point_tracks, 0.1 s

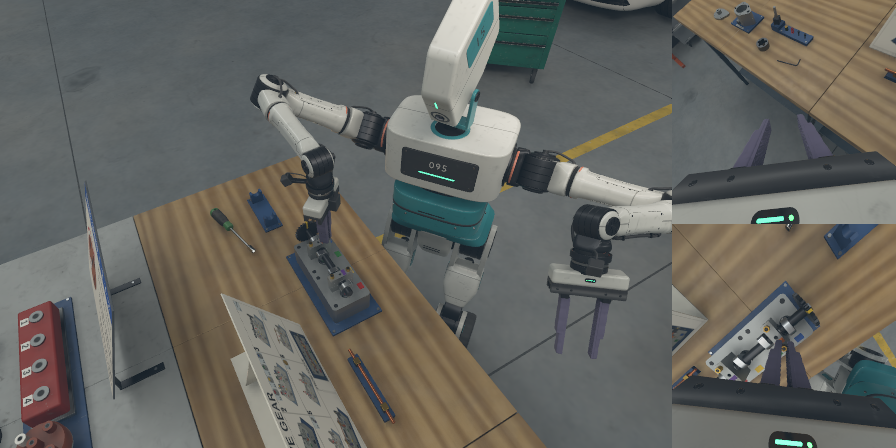R -29 33 1191, 5 68 73, 34 -70 62, 9. L 480 249 874, -2 97 22, -96 -9 27, 50. Base. Camera 1025, -5 -68 -73
0: (321.2, 203.9, 1.103)
1: (322.5, 239.0, 1.182)
2: (326.4, 231.3, 1.200)
10: (583.7, 290.9, 0.847)
11: (555.6, 344.5, 0.883)
12: (594.2, 350.2, 0.864)
base: (0.000, 0.000, 0.000)

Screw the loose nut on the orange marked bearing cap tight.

0: (321.5, 204.2, 1.105)
1: (322.1, 237.6, 1.188)
2: (327.2, 233.2, 1.198)
10: (583.6, 291.0, 0.847)
11: (555.4, 344.5, 0.883)
12: (594.1, 350.2, 0.864)
